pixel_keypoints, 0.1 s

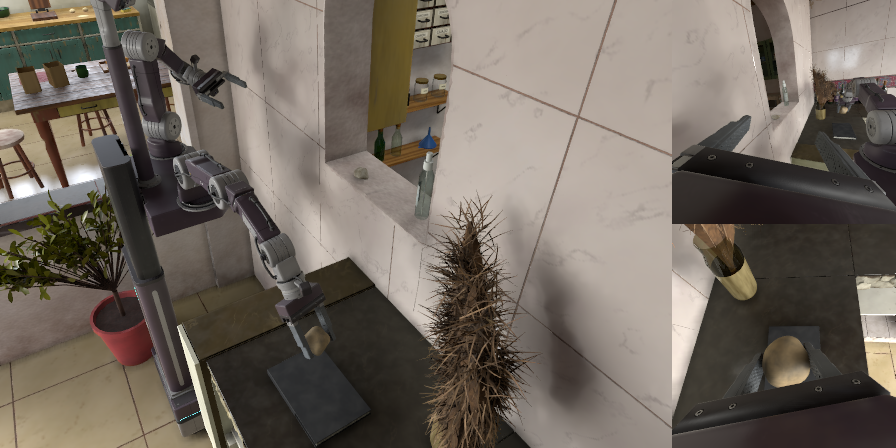R -41 297 1195, 37 90 22, -69 43 -59, 67. L -369 -459 1713, 79 44 -42, -59 71 -38, 110. Camera 1151, 1 -81 -59

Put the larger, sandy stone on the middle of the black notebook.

R464625513494674510472700515 L374300509384333509409299509
